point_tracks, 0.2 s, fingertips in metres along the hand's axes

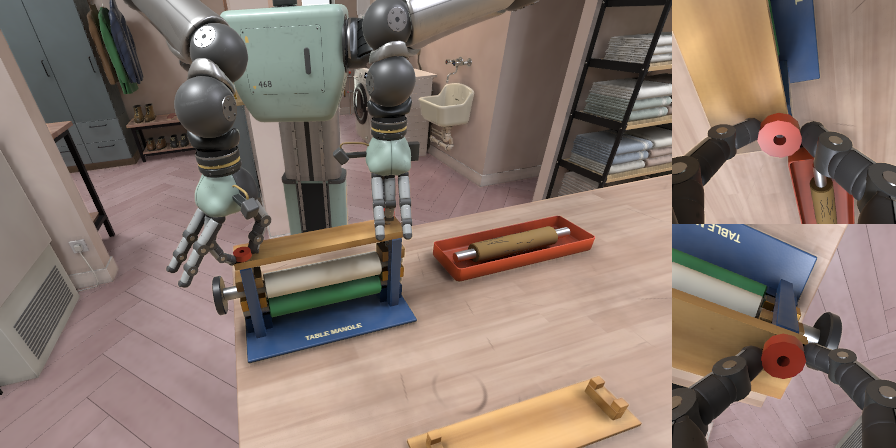R -158 45 586, 5 85 53, -75 38 -54, 24, tips 0 -22 145, 23 102 130, 0 19 147, -23 103 129. L 96 -27 676, 4 86 52, -1 -52 86, 24, tips 0 20 145, 23 -98 133, 0 -22 147, -23 -98 133. Base. Camera 544, -5 -85 -52
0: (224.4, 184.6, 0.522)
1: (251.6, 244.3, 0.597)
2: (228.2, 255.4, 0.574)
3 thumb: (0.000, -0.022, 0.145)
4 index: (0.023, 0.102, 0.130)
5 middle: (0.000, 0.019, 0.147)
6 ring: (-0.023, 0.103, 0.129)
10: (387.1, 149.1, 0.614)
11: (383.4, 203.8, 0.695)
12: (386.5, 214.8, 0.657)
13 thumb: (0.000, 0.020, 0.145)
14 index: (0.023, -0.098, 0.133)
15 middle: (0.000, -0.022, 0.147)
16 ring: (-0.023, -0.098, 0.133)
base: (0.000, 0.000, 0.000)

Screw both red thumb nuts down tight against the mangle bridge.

0: (224.0, 185.2, 0.521)
1: (246.7, 246.8, 0.592)
2: (233.1, 253.8, 0.577)
3 thumb: (0.000, 0.005, 0.131)
4 index: (0.023, 0.096, 0.134)
5 middle: (0.000, -0.022, 0.121)
6 ring: (-0.023, 0.097, 0.134)
10: (388.0, 150.7, 0.616)
11: (384.8, 207.0, 0.690)
12: (387.3, 213.5, 0.668)
13 thumb: (0.000, -0.005, 0.131)
14 index: (0.023, -0.096, 0.135)
15 middle: (0.000, 0.021, 0.121)
16 ring: (-0.023, -0.096, 0.135)
